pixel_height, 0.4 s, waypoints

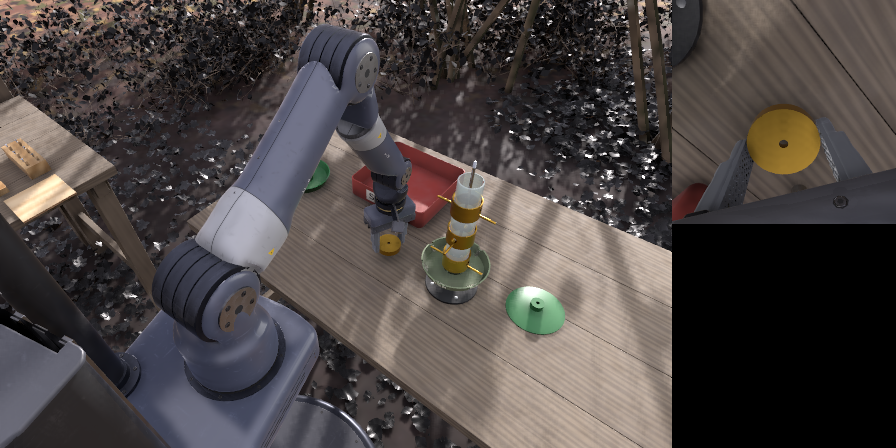R 79 834 745, 0 100 -1, -92 0 -40, 58. Base. Camera 881, -4 71 70, 100 6 0

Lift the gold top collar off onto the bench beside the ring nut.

R387250016500500500485 B500500500
